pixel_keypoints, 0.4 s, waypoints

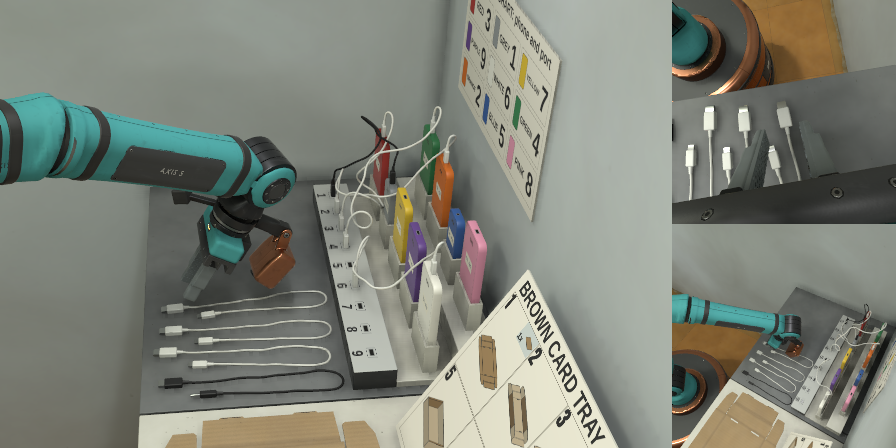R -227 94 1503, -52 76 39, -20 -55 81, 34. Base. Camera 976, 3 -83 -56

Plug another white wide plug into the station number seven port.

R386511503352612504349584501 B500500500
